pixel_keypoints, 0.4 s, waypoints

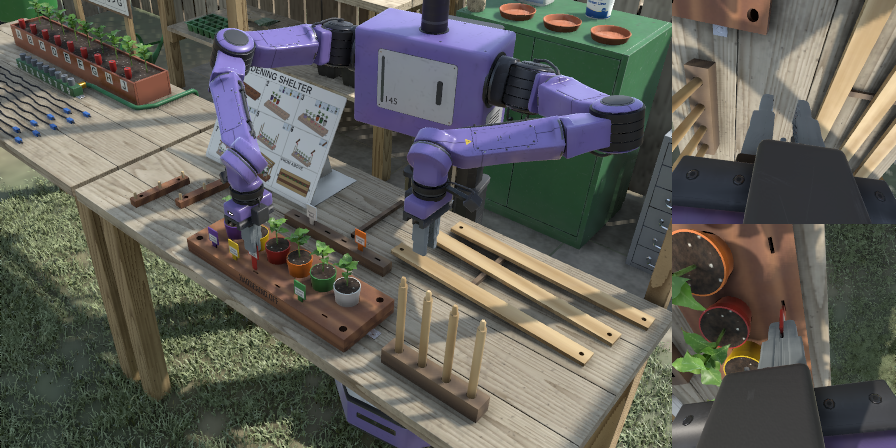R -180 45 1475, 1 81 58, -68 43 -60, 2. L 176 40 1357, 1 81 58, 67 -44 60, 22. Base. Camera 1008, -1 -81 -58

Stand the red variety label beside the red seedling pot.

R411466504419533503413538505 L591453500 B500500500
